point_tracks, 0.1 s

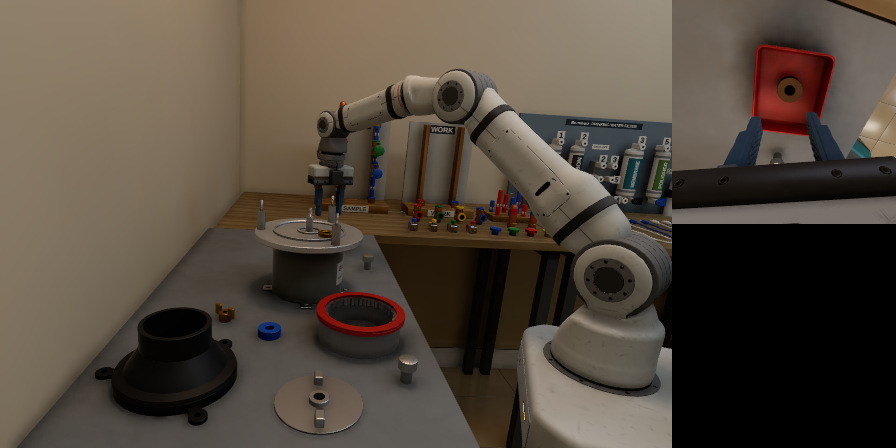R -20 -35 1159, -7 97 25, 91 -4 42, 47. Camera 1175, 6 -97 -25
0: (330.3, 165.0, 1.130)
1: (315.9, 210.4, 1.145)
2: (338.8, 209.6, 1.173)

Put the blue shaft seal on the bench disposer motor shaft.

0: (328.1, 148.5, 1.072)
1: (313.1, 196.7, 1.087)
2: (336.9, 196.0, 1.117)
